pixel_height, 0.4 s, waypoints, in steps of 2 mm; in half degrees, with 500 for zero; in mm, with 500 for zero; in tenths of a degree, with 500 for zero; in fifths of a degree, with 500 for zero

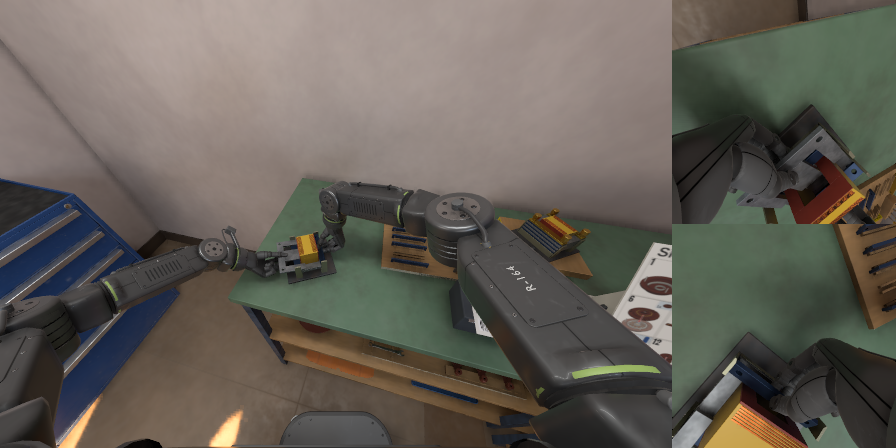R -45 555 434, -66 73 -18, 72 68 14, 1, tips 11 32 104, 19 45 105, 4 46 105, -8 36 47, -19 35 42. L -156 561 403, 96 2 28, 3 -100 -5, 0, tips 12 -33 104, 19 -46 105, 4 -45 105, -8 -36 47, -18 -35 43. Base. Head 0 46. Camera 1462, 0 72 69, 100 0 0

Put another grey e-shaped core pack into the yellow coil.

R320246454500499501499t502514495i498491496m500493496r500500500l500500500 L287255450500500500501t502483493i498510496m500509495r500500500l500500500 B500500500 E501500
